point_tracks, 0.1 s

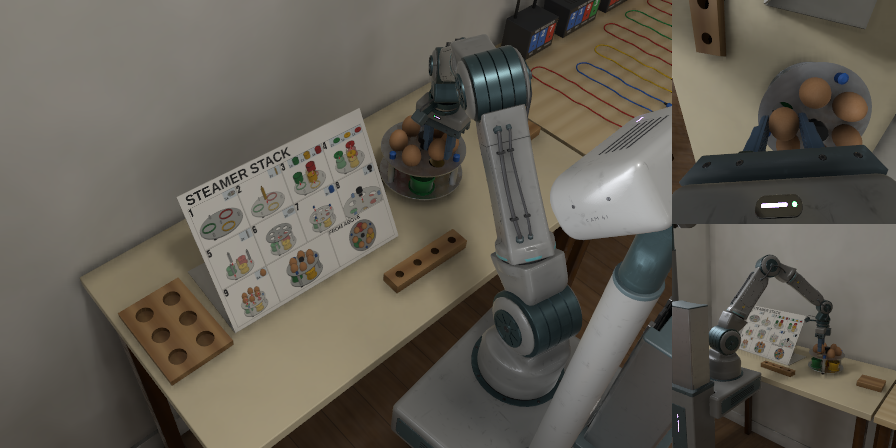R 226 -167 1563, 1 66 76, -79 -46 40, 41. Base. Camera 1187, 0 -66 -75
0: (443.1, 105.2, 1.473)
1: (448.9, 153.3, 1.551)
2: (425.5, 142.0, 1.576)
base: (0.000, 0.000, 0.000)

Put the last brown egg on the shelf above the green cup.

0: (442.7, 108.2, 1.477)
1: (448.0, 155.7, 1.556)
2: (425.7, 144.9, 1.580)
